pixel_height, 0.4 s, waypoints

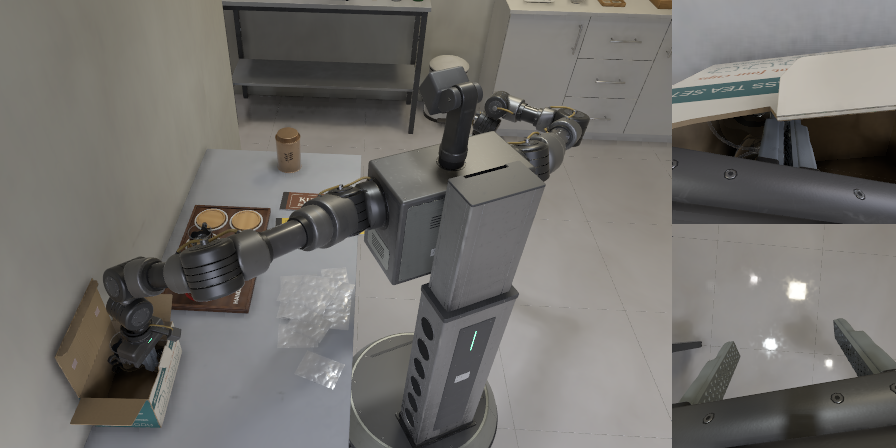R 523 1172 1680, 1 89 45, 97 -13 22, 96. L -433 1129 734, 0 100 0, -35 0 -94, 4. Base. Camera 1175, 1 67 74, 100 -1 0

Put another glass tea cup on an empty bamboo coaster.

R472152003 L146354086500500500496 B500500500
